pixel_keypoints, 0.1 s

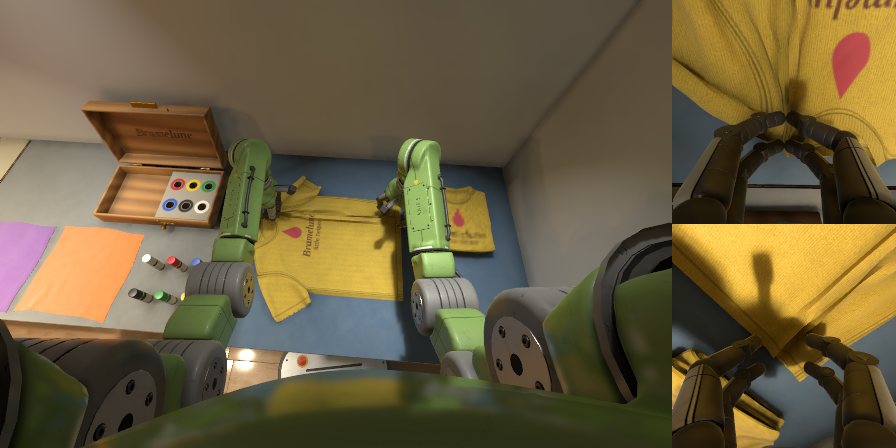R 175 -29 849, -2 44 90, -71 -64 30, 47, tips 18 -31 147, 18 31 146, -18 31 147, -18 -31 146. L -196 -39 882, 0 46 89, -8 89 -45, 0, tips 19 9 144, 18 -6 143, -18 -7 144, -18 8 144. Base. Head -6 63. Camera 782, 0 -45 -89

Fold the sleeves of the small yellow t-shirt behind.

R569450503567490506550475499t500501500i500499500m500498500r500501500 L427448504435487501436475506t500478488i500529482m500530481r500469481 B500500500
